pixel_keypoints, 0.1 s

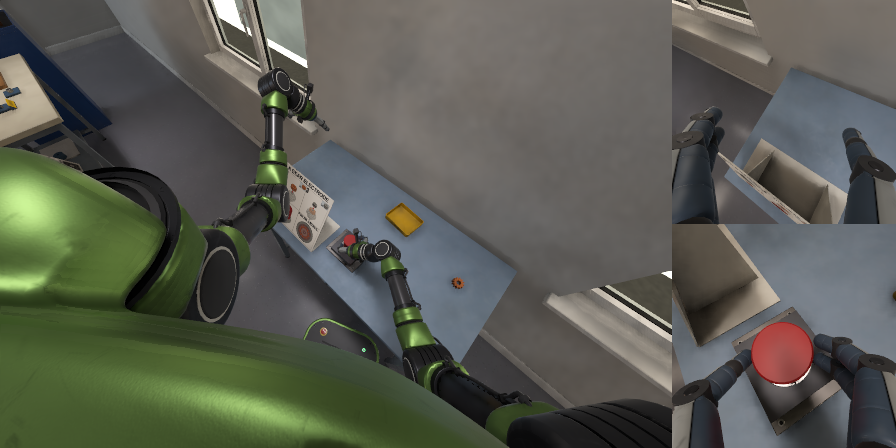R 64 82 967, -18 -15 97, 96 -25 14, 65, tips 0 -42 145, 12 40 147, -12 40 147. L -105 -401 870, 2 -14 99, 92 38 3, 126, tips 0 75 145, 12 -74 147, -12 -74 147. Camera 1829, 0 -48 -88

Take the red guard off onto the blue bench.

R522538502502532501524523503t500499500i500500500m500500500 L467328500
